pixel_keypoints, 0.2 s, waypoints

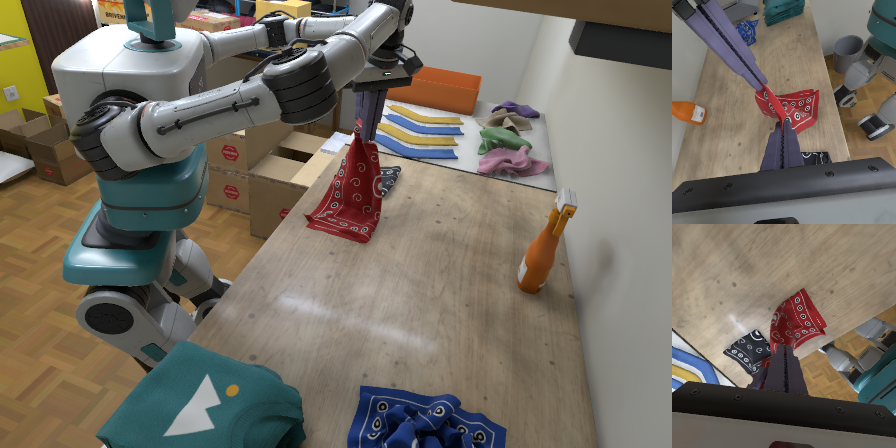R 70 -196 946, -11 70 70, -90 22 -36, 3. L 63 -220 1042, -7 100 -6, -96 -4 29, 2. Base. Camera 1466, 9 -81 -58

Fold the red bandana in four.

R533271473534351473527352479 L529264473527341480532339481 B500500500
